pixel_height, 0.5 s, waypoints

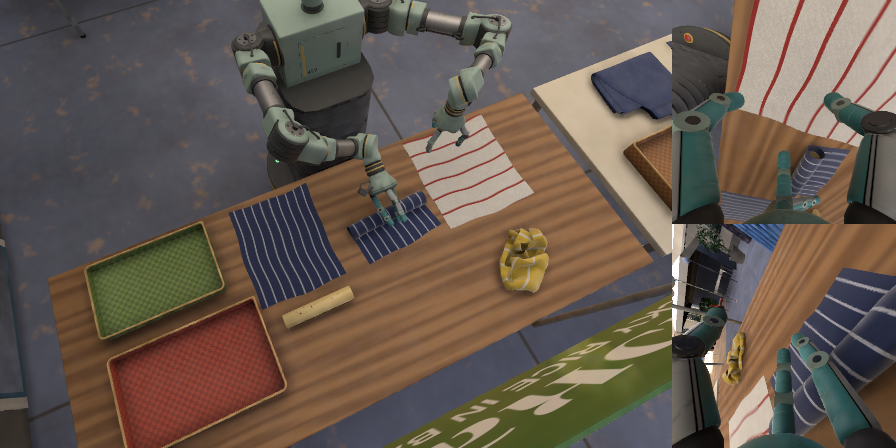R 190 1118 470, 39 42 -82, -18 91 38, 57, tips 0 -76 147, 12 12 155, -15 8 156. L 354 1084 740, 0 100 0, 96 0 -27, 99, tips 0 58 147, 50 -29 147, -50 -29 147. Base. Camera 1203, 0 93 37, 100 -1 0

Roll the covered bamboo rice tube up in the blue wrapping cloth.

R386202084500496500501t500500500i500500500m500500500 L440138119500500500501t500500500i500500500m500500500 B500500500
